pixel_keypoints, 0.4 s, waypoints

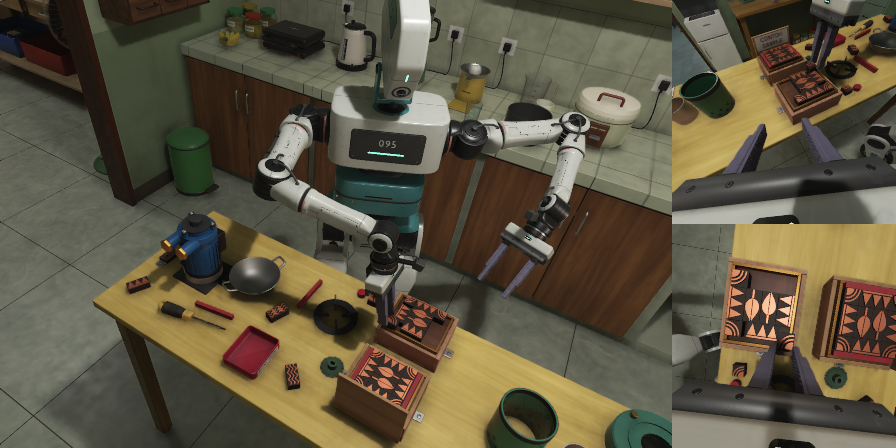R 132 240 1214, 8 82 57, -50 53 -68, 29. L 422 165 1239, -61 79 4, -65 -53 55, 66. Base. Camera 1056, 7 -76 -65

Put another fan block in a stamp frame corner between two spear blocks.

R549582507552628499549636515 L683537500 B500500500
